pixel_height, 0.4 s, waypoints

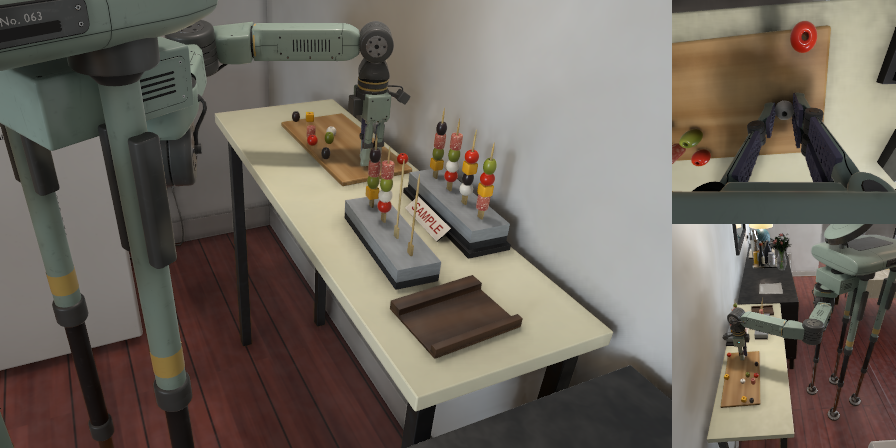R 90 562 1205, 0 100 0, 34 0 -94, 22. Base. Camera 598, 2 53 85, 100 -4 0

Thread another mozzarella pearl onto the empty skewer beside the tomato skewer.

R368139071500500500499
